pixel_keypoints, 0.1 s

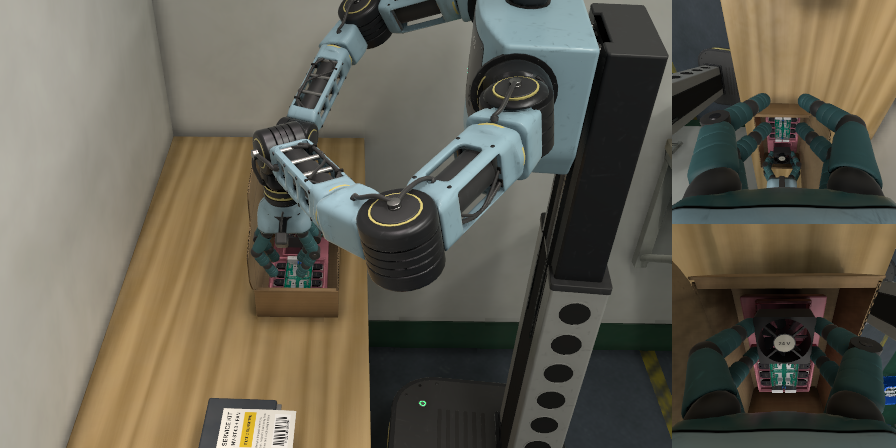R -73 10 1543, 1 78 63, 100 0 -2, 54, tips 19 -34 131, 19 36 131, -19 36 131, -19 -35 131. L -79 62 1232, 0 78 63, -100 0 1, 28, tips 19 22 131, 19 -22 131, -19 -22 131, -19 22 131. Base. Camera 1045, 0 -78 -63

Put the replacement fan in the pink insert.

R462449510449518509478519509t500513498i500479495m500479495r500520496 L448468500438555500464555500t500500500i500500500m500500500r500500500
